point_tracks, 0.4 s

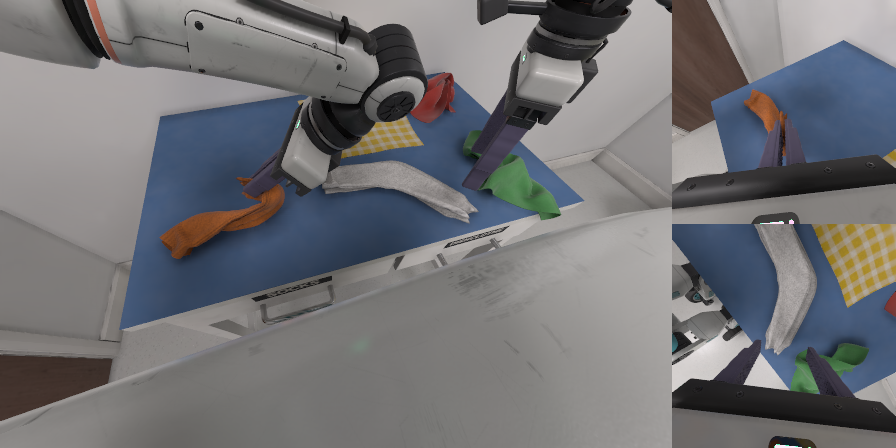R 241 -104 389, 0 53 85, 44 -76 48, 84. L -135 -64 382, -71 29 64, 13 -84 52, 6. Base. Head -19 58. Camera 1138, 0 -53 -85
0: (526.7, 90.0, 0.288)
1: (471.6, 182.8, 0.365)
2: (480.5, 143.9, 0.414)
10: (297.6, 149.3, 0.305)
11: (256.3, 179.0, 0.389)
12: (251.4, 190.7, 0.375)
base: (0.000, 0.000, 0.000)
head: (-0.327, 1.014)

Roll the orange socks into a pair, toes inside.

0: (526.8, 89.7, 0.287)
1: (471.6, 182.6, 0.364)
2: (480.5, 143.7, 0.414)
10: (296.2, 160.4, 0.299)
11: (256.8, 184.9, 0.386)
12: (250.4, 197.2, 0.373)
